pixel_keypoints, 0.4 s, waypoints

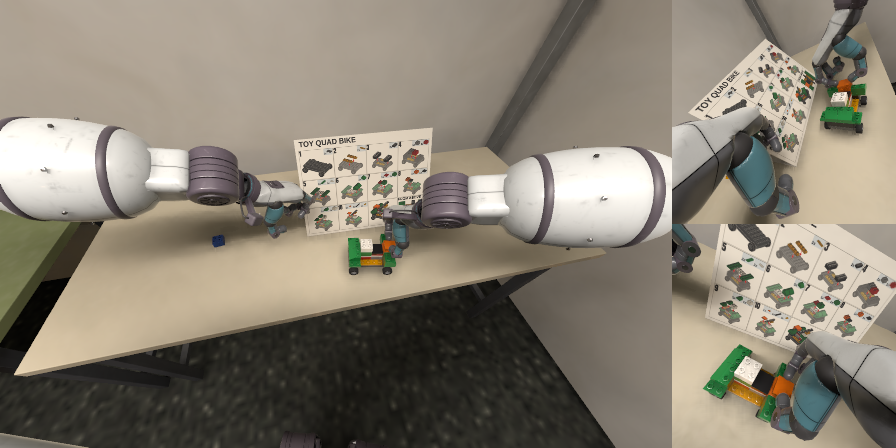R 155 61 628, -9 78 61, -1 -62 79, 14, tips 25 34 134, 27 79 135, 9 56 79. L -119 -1 610, 1 62 78, -66 59 -46, 26, tips 24 -26 134, 25 -90 135, 9 -54 93. Base. Head 6 51. Camera 607, 0 -63 -77

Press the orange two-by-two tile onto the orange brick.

R566482494554536511553528493t501515494i502486494m500500500 L447450500448507497463490503t500500500i499500500m499500499 B500500500
